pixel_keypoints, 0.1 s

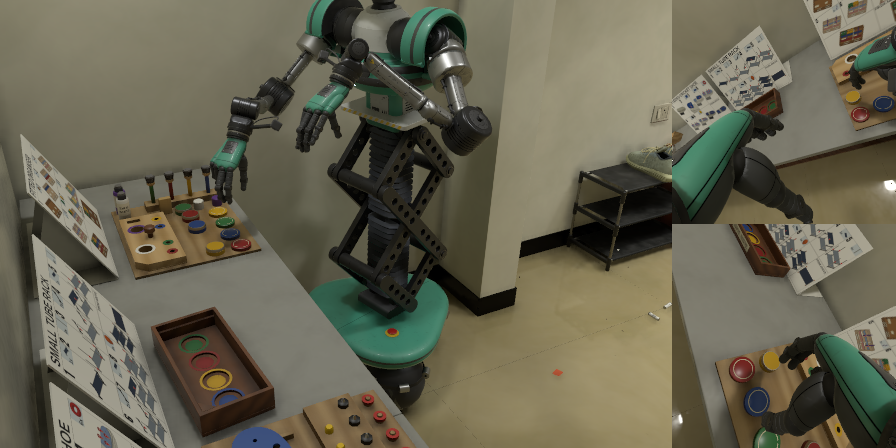R -264 -83 1682, 0 88 47, -41 43 -80, 66, tips 15 6 124, 24 87 126, 6 87 125, -10 40 66, -21 39 59. L -39 -202 1535, 1 89 46, 76 -31 58, 96, tips 15 12 123, 21 -106 124, 4 -106 125, -13 -107 122, -28 -104 102. Base. Camera 844, -1 -89 -46

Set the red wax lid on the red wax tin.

R395410487407463489390485484t500500500i500500500m500500500r500500500l500500500 L482299500501364500464381500
